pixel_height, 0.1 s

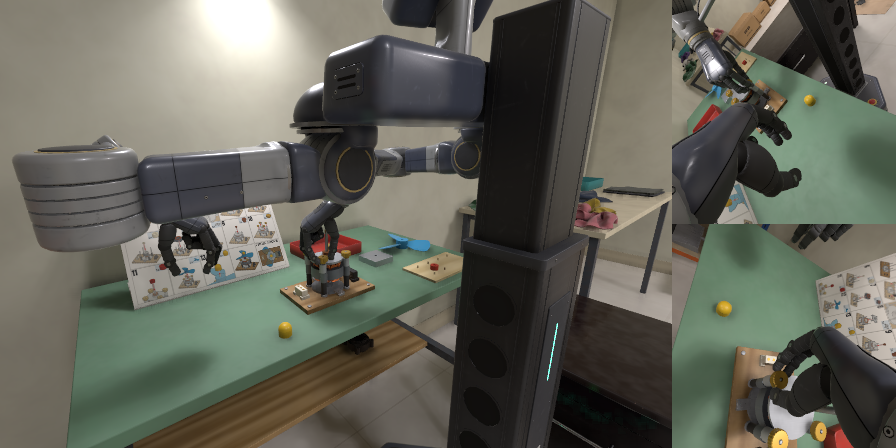R -39 271 716, 9 99 7, -98 10 -17, 19, tips 13 27 124, 24 60 125, 6 61 126, -10 42 56, -22 42 51. L -286 235 576, 0 100 0, -96 0 -28, 40, tips 15 -19 124, 24 -74 125, 7 -74 125, -10 -40 66, -22 -39 59. Base. Camera 388, 0 26 97, 100 2 0

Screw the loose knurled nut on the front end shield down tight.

R321254122500457499504t500498500i500503500m500503500r500499500l500500500 L191266152t500500500i500500500m500500500r500500500l500500500
